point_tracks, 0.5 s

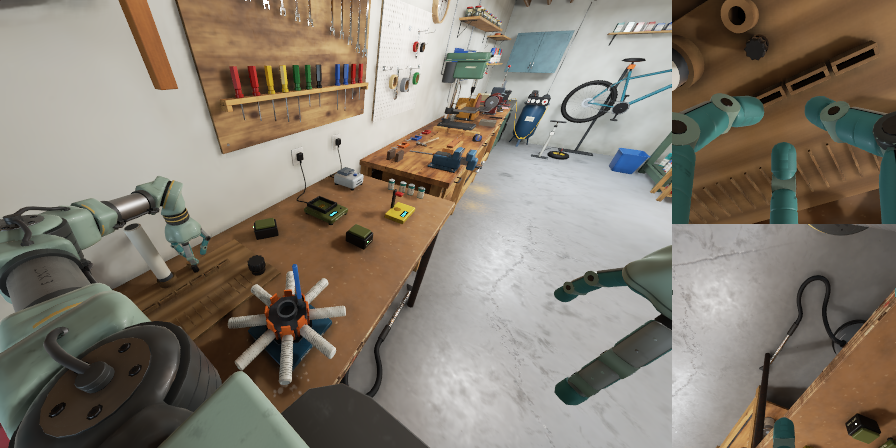R 302 143 240, 0 81 59, -79 -36 50, 142, tips 0 -82 147, 71 41 147, -71 41 147. L -467 104 742, -6 78 62, 57 -48 67, 31, tips 0 24 147, 20 -12 147, -20 -12 147. Base. Head 38 36. Camera 632, 0 -81 -59
0: (734.9, 283.6, 0.169)
1: (745.0, 415.9, 0.200)
2: (525.4, 313.5, 0.280)
3: (0.000, -0.082, 0.147)
4: (0.071, 0.041, 0.147)
5: (-0.071, 0.041, 0.147)
10: (181.0, 226.3, 0.668)
11: (201.5, 250.0, 0.760)
12: (186.2, 258.9, 0.725)
13: (0.000, 0.024, 0.147)
14: (0.020, -0.012, 0.147)
15: (-0.020, -0.012, 0.147)
base: (0.000, 0.000, 0.000)
head: (0.661, 0.630)

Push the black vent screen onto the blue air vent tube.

0: (735.2, 283.9, 0.169)
1: (745.2, 416.0, 0.200)
2: (525.6, 313.6, 0.280)
10: (176.3, 233.1, 0.708)
11: (194.8, 253.7, 0.803)
12: (184.2, 264.4, 0.763)
14: (0.021, -0.012, 0.147)
